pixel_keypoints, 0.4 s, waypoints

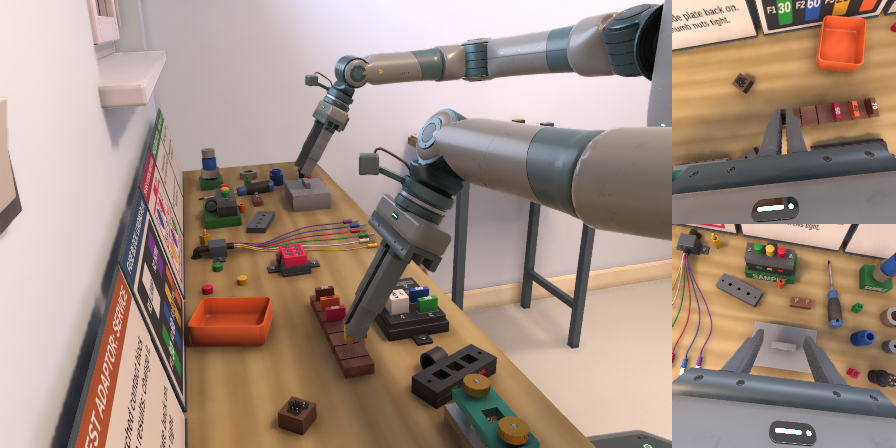R -80 -143 1385, -46 87 18, -25 -32 91, 72. L 25 131 720, -45 87 19, -26 -33 91, 8. Camera 435, -3 -94 -34

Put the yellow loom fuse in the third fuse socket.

R489349500 L584468563539578555545588566
